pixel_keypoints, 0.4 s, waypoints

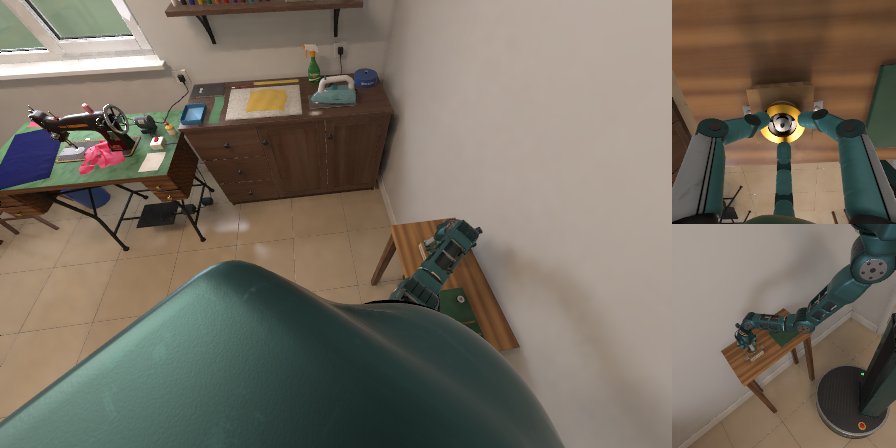R 393 93 859, 4 51 86, -44 78 -45, 40, tips 0 -28 151, 24 14 152, -25 14 151. Base. Camera 847, 0 -52 -85

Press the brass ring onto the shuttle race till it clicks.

R613513509601529504599542511t500514494i481489491m518489491 B500500500
